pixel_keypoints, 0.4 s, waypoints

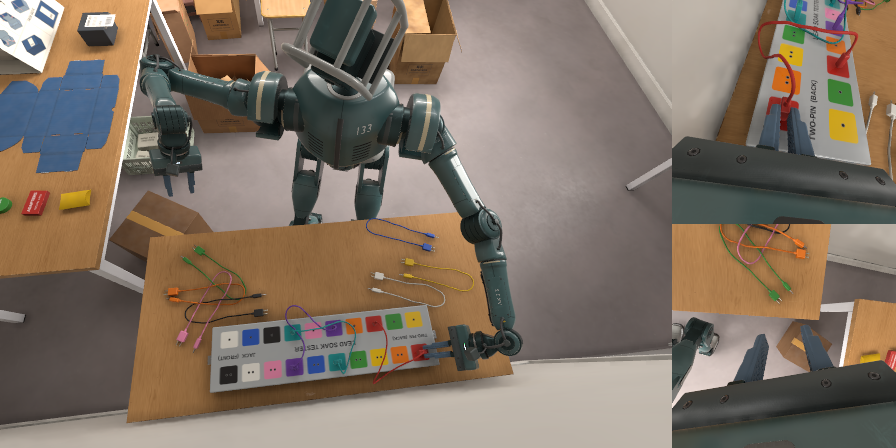R -418 -93 880, -22 68 70, -85 21 -47, 42. L 260 358 919, -83 30 47, -10 -91 40, 11. Base. Camera 1045, 4 -41 -91

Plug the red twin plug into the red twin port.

R340392500 L634680495591682493592694498 B500500500
